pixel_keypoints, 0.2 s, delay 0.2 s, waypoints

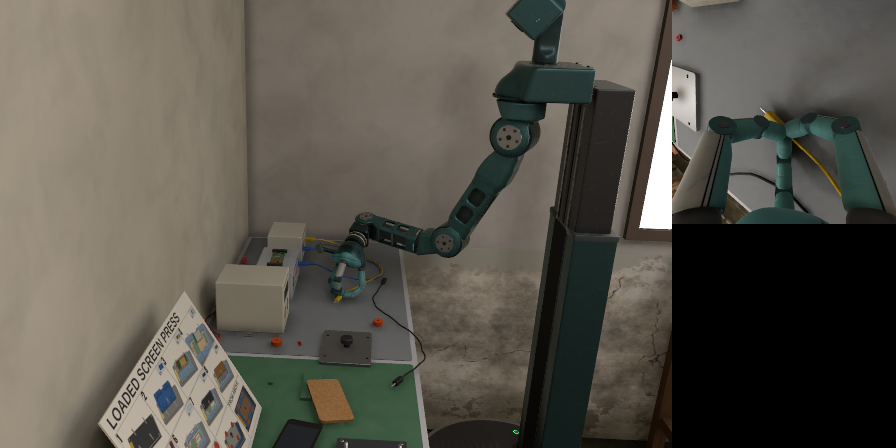R 12 206 1806, -24 95 -19, 33 26 91, 2, tips 0 -6 134, 9 5 137, -10 6 137. Base. Camera 791, 3 -95 -33

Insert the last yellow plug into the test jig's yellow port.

R514535498503595500505596496t500502499i491495493m509495493 B500500501
